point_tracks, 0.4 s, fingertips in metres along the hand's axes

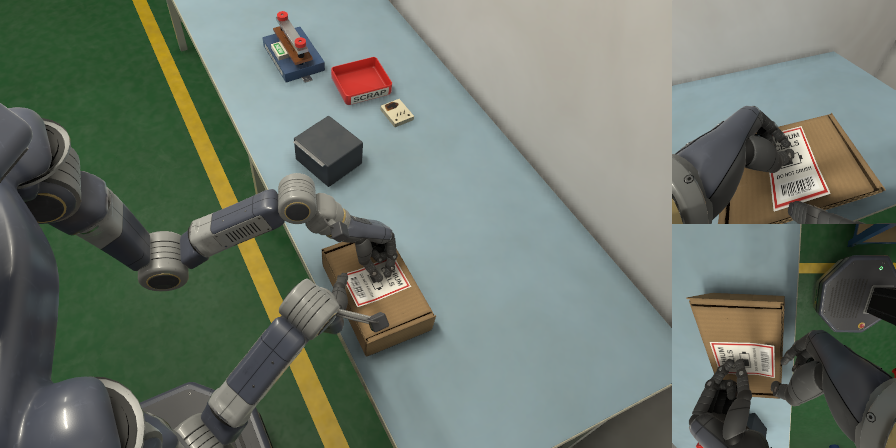R 12 121 1058, 23 -49 84, -9 85 52, 17, tips 15 24 124, 15 70 125, 7 43 74, -10 41 66, -21 39 60. L 89 95 1093, 24 86 46, -89 38 -25, 0, tips 16 -38 124, 16 -56 125, 6 -43 74, -10 -40 66, -22 -39 59. Base. Camera 1032, -1 -57 -82
0: (325.8, 330.0, 0.958)
1: (342.3, 280.0, 1.049)
2: (340.3, 295.7, 1.068)
3 thumb: (0.015, 0.024, 0.124)
4 index: (0.015, 0.070, 0.125)
5 middle: (0.007, 0.043, 0.074)
6 ring: (-0.010, 0.041, 0.066)
7 little: (-0.021, 0.039, 0.060)
10: (368.1, 218.6, 1.039)
11: (376.9, 274.4, 1.091)
12: (386.0, 270.2, 1.096)
13 thumb: (0.016, -0.038, 0.124)
14 index: (0.016, -0.056, 0.125)
15 middle: (0.006, -0.043, 0.074)
16 ring: (-0.010, -0.040, 0.066)
17 little: (-0.022, -0.039, 0.059)
base: (0.000, 0.000, 0.000)

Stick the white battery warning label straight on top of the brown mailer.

0: (323.6, 365.2, 0.909)
1: (348.1, 308.7, 0.992)
2: (345.5, 323.8, 1.014)
3 thumb: (0.016, 0.025, 0.125)
4 index: (0.015, 0.069, 0.125)
5 middle: (0.006, 0.044, 0.074)
10: (356.6, 222.1, 1.031)
11: (365.4, 278.2, 1.083)
12: (374.9, 273.8, 1.089)
13 thumb: (0.014, -0.036, 0.125)
14 index: (0.015, -0.058, 0.125)
16 ring: (-0.010, -0.040, 0.067)
17 little: (-0.021, -0.039, 0.059)
